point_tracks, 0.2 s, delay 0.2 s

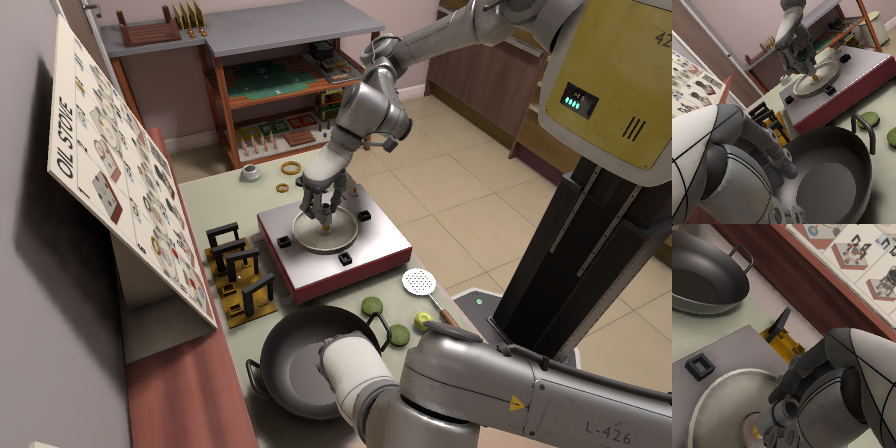R -22 -26 861, -2 72 69, -76 44 -48, 19, tips 16 32 134, 26 67 135, 6 68 135, -11 47 60. L 21 219 553, -10 58 81, 42 76 -49, 26, tips 15 -30 134, 25 -71 135, 7 -72 135, -11 -43 71. Base. Camera 699, 1 -72 -69
0: (324.8, 164.8, 0.778)
1: (331.8, 206.9, 0.870)
2: (317.8, 214.6, 0.851)
3: (0.016, 0.032, 0.134)
4: (0.026, 0.067, 0.135)
5: (0.006, 0.068, 0.135)
6: (-0.011, 0.047, 0.060)
10: (363.7, 354.3, 0.456)
11: (357.6, 397.0, 0.542)
12: (343.2, 365.5, 0.564)
13: (0.015, -0.030, 0.134)
14: (0.025, -0.071, 0.135)
15: (0.007, -0.072, 0.135)
16: (-0.011, -0.043, 0.071)
base: (0.000, 0.000, 0.000)

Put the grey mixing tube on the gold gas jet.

0: (325.1, 168.6, 0.785)
1: (329.0, 211.7, 0.873)
2: (320.3, 216.4, 0.861)
3: (0.014, 0.052, 0.127)
4: (0.024, 0.056, 0.132)
5: (0.006, 0.059, 0.131)
10: (363.6, 354.2, 0.456)
11: (357.7, 397.2, 0.542)
12: (343.1, 365.4, 0.564)
13: (0.015, -0.029, 0.133)
